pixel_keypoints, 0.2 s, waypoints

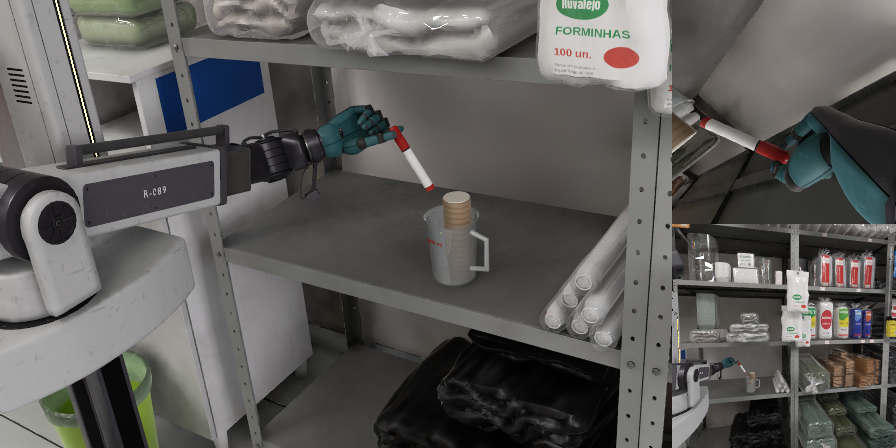R 105 -167 1452, 85 -6 -53, 45 -44 78, 1, tips 15 33 122, 16 62 122, 6 35 81, -9 30 73, -18 31 65. Camera 1400, -11 -89 -44

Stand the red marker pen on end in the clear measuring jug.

R517350474571373478577365481t500503499i500497499m500499499r501500498l501500499
